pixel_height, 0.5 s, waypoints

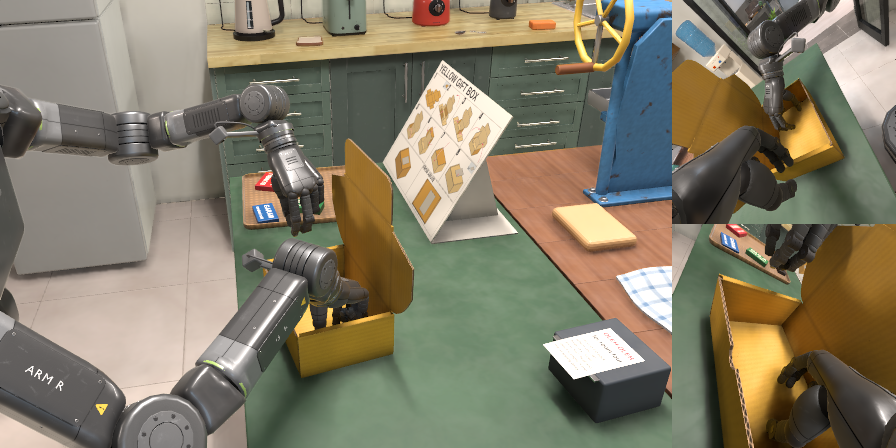R -25 671 831, -1 100 0, 44 0 90, 48, tips 14 13 124, 24 75 125, 6 78 125, -10 40 65, -21 39 58. L -92 562 1005, 3 100 5, -51 -2 86, 16, tips 15 -32 124, 24 -63 125, 6 -63 125, -10 -40 66, -21 -39 60. Base. Camera 688, -1 49 87, 100 3 0

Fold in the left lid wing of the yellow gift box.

R332339001500500500497t501503500i500502500m501500500r500500500l500500500 L316176178483460490484t500492500i500510500m500510500r500500499l501500500 B500500500
